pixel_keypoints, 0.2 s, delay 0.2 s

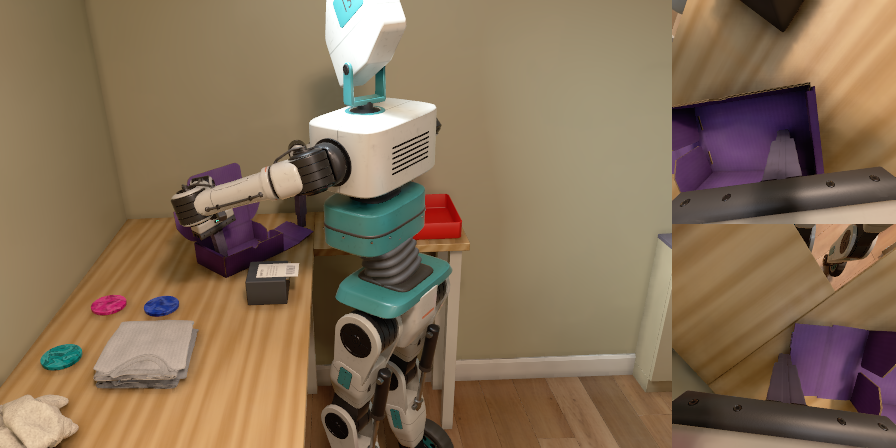R -119 -4 2083, 3 92 40, -69 30 -65, 0. L -347 112 1878, 15 84 52, -68 47 -56, 0. Base. Camera 873, -4 -91 -41

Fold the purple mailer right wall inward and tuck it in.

R465438500464490492457490487 L379508502386557502391552502 B500500500
